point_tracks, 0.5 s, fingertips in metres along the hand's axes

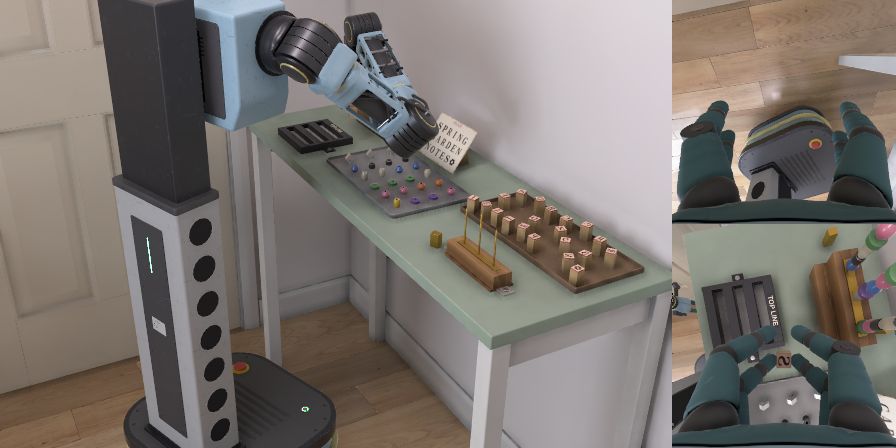R 36 -302 2031, -10 56 82, 96 -15 22, 14, tips 19 -15 131, 19 15 131, -19 15 131, -19 -16 131. L -436 105 2288, 1 88 47, 95 -15 26, 112, tips 19 66 131, 19 -66 131, -19 -66 131, -19 66 131. Base. Camera 1626, -1 -88 -47
0: (356.1, 61.3, 1.932)
1: (343.4, 98.1, 2.027)
2: (356.9, 96.4, 2.034)
3 thumb: (0.019, -0.015, 0.131)
4 index: (0.019, 0.015, 0.131)
5 middle: (-0.019, 0.015, 0.131)
6 ring: (-0.019, -0.016, 0.131)
10: (169.1, 222.7, 2.231)
11: (198.0, 257.9, 2.305)
12: (149.1, 265.7, 2.271)
13 thumb: (0.019, 0.066, 0.131)
14 index: (0.019, -0.066, 0.131)
15 middle: (-0.019, -0.066, 0.131)
16 ring: (-0.019, 0.066, 0.131)
base: (0.000, 0.000, 0.000)

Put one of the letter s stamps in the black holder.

0: (342.9, 67.4, 1.961)
1: (327.2, 104.1, 2.051)
2: (339.9, 101.6, 2.064)
3 thumb: (0.019, -0.016, 0.131)
5 middle: (-0.019, 0.011, 0.130)
6 ring: (-0.019, -0.011, 0.130)
10: (169.1, 222.6, 2.231)
11: (198.0, 257.9, 2.305)
12: (149.1, 265.7, 2.271)
